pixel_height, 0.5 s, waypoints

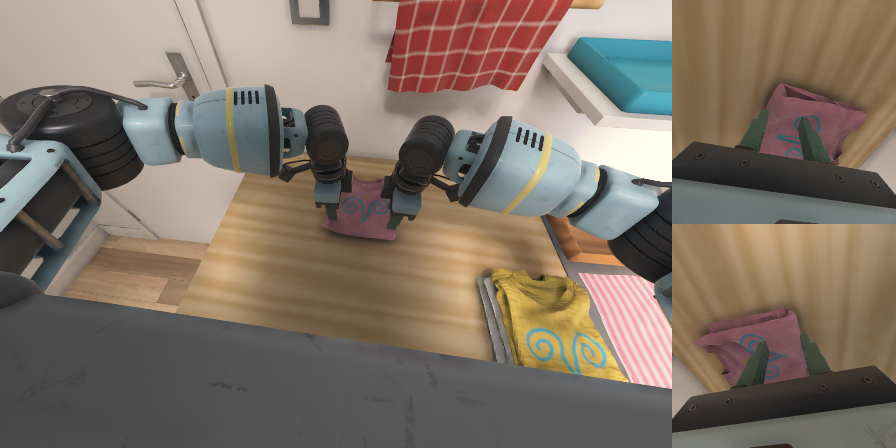R 132 446 339, -5 99 10, -15 9 -98, 44. L -5 447 364, 7 99 8, 13 -9 99, 42. Base. Head 8 55. Camera 533, 0 82 57, 100 0 0

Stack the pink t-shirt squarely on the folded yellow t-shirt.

R386231025504500497503 L333224025504500502504
